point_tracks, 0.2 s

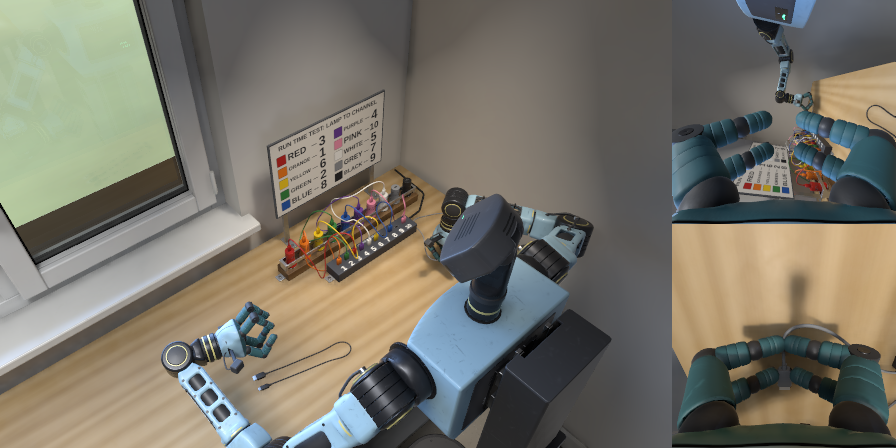R 320 107 1680, -3 75 67, -61 -54 58, 0, tips 19 -6 108, 19 7 108, -19 13 108, -19 -13 108. L -134 224 1255, 91 -30 27, 9 81 58, 20, tips 19 18 109, 19 -18 109, -19 -18 109, -19 18 109. Base. Camera 1294, -2 -71 -70
0: (448.2, 229.3, 1.600)
1: (443.9, 260.7, 1.674)
2: (439.1, 256.8, 1.686)
3: (0.019, -0.006, 0.108)
4: (0.019, 0.007, 0.108)
5: (-0.019, 0.013, 0.108)
6: (-0.019, -0.013, 0.108)
10: (223.4, 342.0, 1.222)
11: (276.5, 329.0, 1.267)
12: (273.8, 316.5, 1.244)
13: (0.019, 0.018, 0.109)
14: (0.019, -0.018, 0.109)
15: (-0.019, -0.018, 0.109)
16: (-0.019, 0.018, 0.109)
base: (0.000, 0.000, 0.000)

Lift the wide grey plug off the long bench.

0: (448.5, 233.3, 1.588)
1: (444.6, 263.7, 1.665)
2: (438.0, 262.2, 1.669)
3: (0.019, -0.004, 0.107)
4: (0.019, 0.004, 0.106)
5: (-0.019, 0.010, 0.106)
6: (-0.019, -0.009, 0.106)
10: (223.5, 342.0, 1.222)
11: (276.5, 329.0, 1.267)
12: (273.8, 316.4, 1.243)
15: (-0.019, -0.017, 0.109)
